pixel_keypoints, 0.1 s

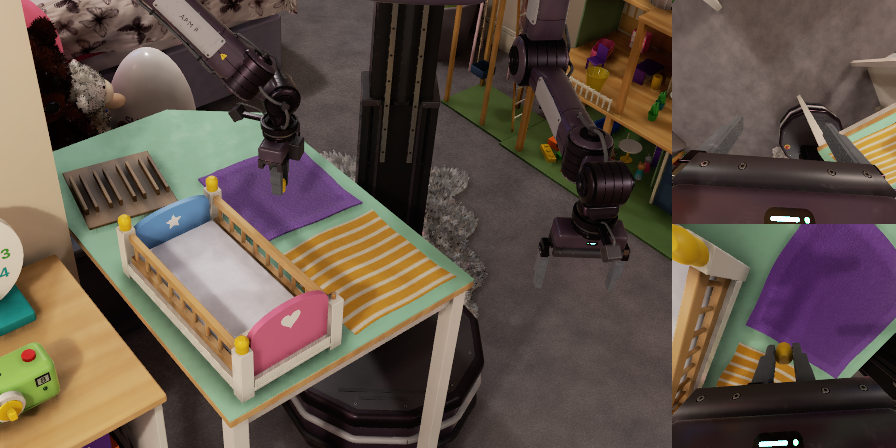R -110 -78 1782, -3 75 66, 28 -62 73, 22. L 398 95 1517, -5 75 66, -100 -4 -3, 110. Base. Camera 1964, 4 -75 -66

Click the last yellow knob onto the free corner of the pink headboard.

R451380473450461479452452470 L752503500 B500500500
